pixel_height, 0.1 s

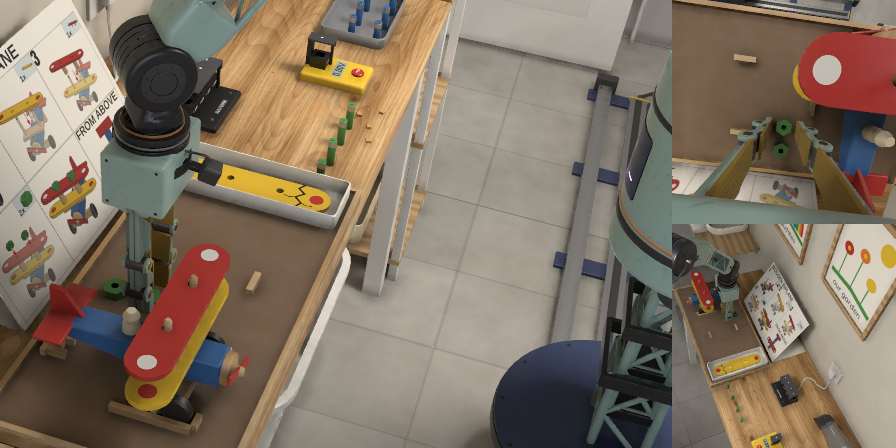R -127 1016 1100, 0 100 0, -28 0 -96, 46. Camera 1076, 7 63 78, 99 -12 0

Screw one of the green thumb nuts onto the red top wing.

R149288050500500500500
